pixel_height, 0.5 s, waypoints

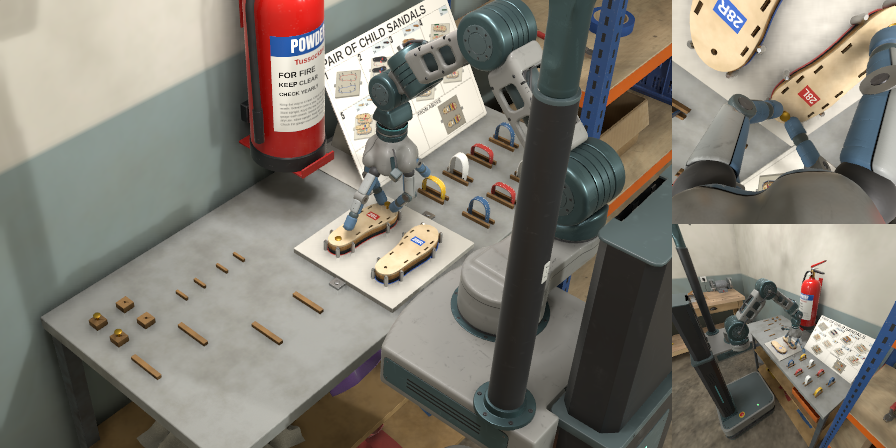R 107 1208 1546, 0 100 0, -74 0 68, 11, tips 0 -15 157, 116 0 145, 0 15 157, -116 0 145. Base. Camera 1263, 0 63 77, 100 0 0

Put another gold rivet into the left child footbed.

R387200054500500500498t500501499m500499500r499500500 B500500500
